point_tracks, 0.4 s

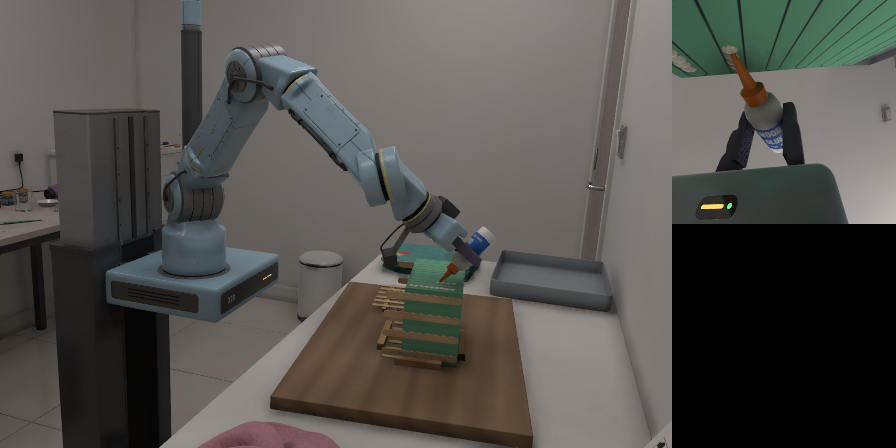R 212 46 1017, 72 62 31, -21 -23 95, 32. Base. Camera 451, 4 -98 -22
0: (413.4, 205.1, 0.980)
1: (469.2, 255.1, 0.993)
2: (456.4, 246.6, 1.042)
base: (0.000, 0.000, 0.000)

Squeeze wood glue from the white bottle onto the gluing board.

0: (391.0, 202.8, 0.988)
1: (446.4, 252.2, 1.001)
2: (435.2, 244.3, 1.049)
